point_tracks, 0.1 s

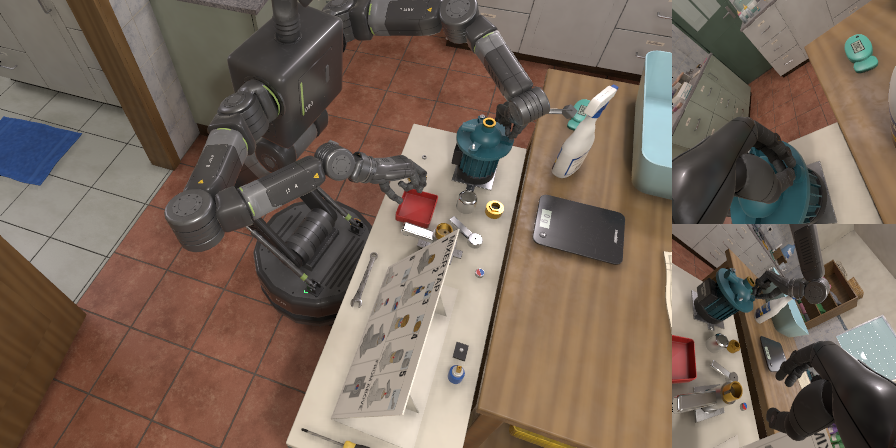R 168 -73 1153, 47 64 61, 82 -58 -2, 35, tips 15 22 124, 23 72 126, 6 72 125, -10 40 66, -21 39 59. L 483 -246 1358, 5 56 82, -13 82 -56, 0, tips 15 -42 123, 23 -55 124, 6 -56 124, -10 -43 58, -22 -40 53. Base. Camera 1976, -4 -57 -82
0: (386.0, 154.3, 1.080)
1: (397.2, 198.4, 1.153)
2: (416.6, 184.6, 1.152)
3: (0.015, 0.022, 0.124)
4: (0.023, 0.072, 0.126)
5: (0.006, 0.072, 0.125)
6: (-0.010, 0.040, 0.066)
7: (-0.021, 0.039, 0.059)
10: (522.3, 99.9, 1.259)
11: (510.9, 136.2, 1.353)
12: (510.4, 130.9, 1.364)
13: (0.015, -0.042, 0.123)
14: (0.023, -0.055, 0.124)
15: (0.006, -0.056, 0.124)
16: (-0.010, -0.043, 0.058)
17: (-0.022, -0.040, 0.053)
base: (0.000, 0.000, 0.000)

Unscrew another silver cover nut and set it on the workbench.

0: (386.2, 154.1, 1.080)
1: (397.3, 198.3, 1.153)
2: (416.8, 184.5, 1.152)
3: (0.015, 0.021, 0.125)
6: (-0.011, 0.040, 0.066)
7: (-0.021, 0.038, 0.060)
10: (521.8, 100.6, 1.262)
11: (507.5, 138.8, 1.352)
12: (512.9, 129.5, 1.370)
13: (0.015, -0.028, 0.124)
14: (0.024, -0.065, 0.126)
15: (0.006, -0.065, 0.125)
16: (-0.010, -0.040, 0.065)
17: (-0.021, -0.039, 0.058)
